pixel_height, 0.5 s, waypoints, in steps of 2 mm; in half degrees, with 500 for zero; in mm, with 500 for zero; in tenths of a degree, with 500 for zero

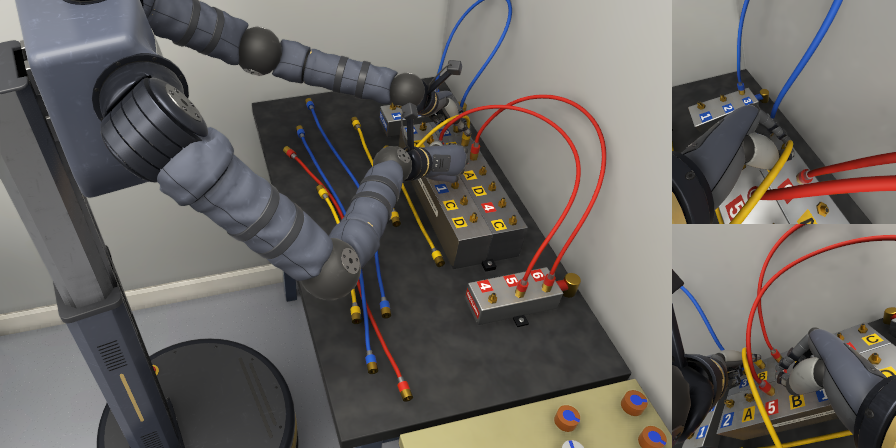R 240 879 1070, 16 50 85, 98 0 -18, 0, tips 14 39 123, 18 50 125, 7 44 68, -10 41 61, -21 40 55. L 294 902 1170, 66 73 -17, -11 -14 -98, 0, tips 15 -36 125, 18 -56 125, 7 -45 63, -10 -43 56, -22 -42 51. Base. Camera 1888, 0 72 69, 100 0 0

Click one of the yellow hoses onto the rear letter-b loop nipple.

R449148503500500500500t501504499i500502500m500500500r500501500l500500500 L463135482499500504500t502483495i501514495m500500500r500500500l500500500 B500500500
